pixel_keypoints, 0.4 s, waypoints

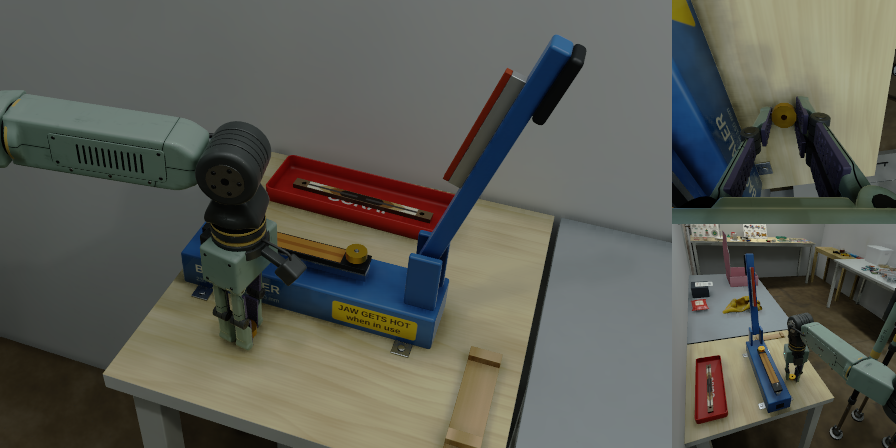R -115 125 972, -3 77 63, -51 53 -68, 26. Base. Camera 736, 3 -77 -63

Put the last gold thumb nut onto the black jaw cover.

R402516486415612484400639490 B500500500
